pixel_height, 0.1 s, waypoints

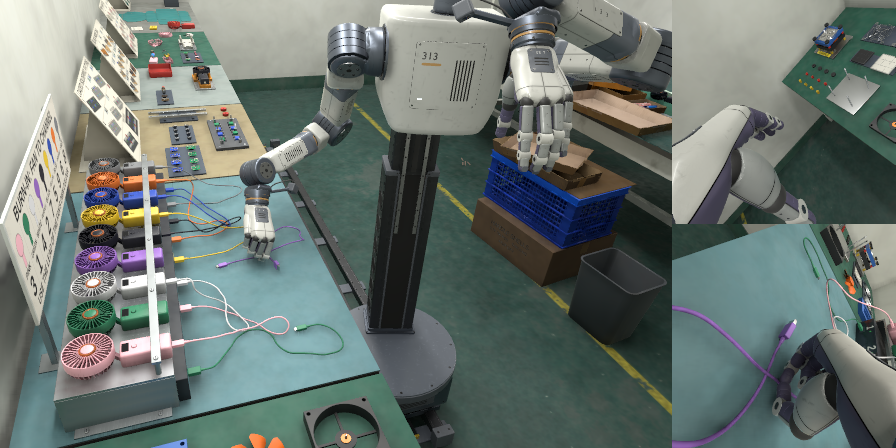R -166 792 1059, -25 96 -11, 40 0 -92, 0, tips 18 41 107, 19 53 108, 7 44 65, -10 42 57, -22 41 52. L 276 293 691, 0 100 0, -4 0 100, 96, tips 15 12 123, 21 -106 124, 4 -106 125, -13 -107 122, -28 -104 102. Base. Camera 791, 3 54 84, 100 -5 0

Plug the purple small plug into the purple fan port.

R256257000499499500500t500504498i500497498m500500500r500500500l500500499 L513145497 B500500500
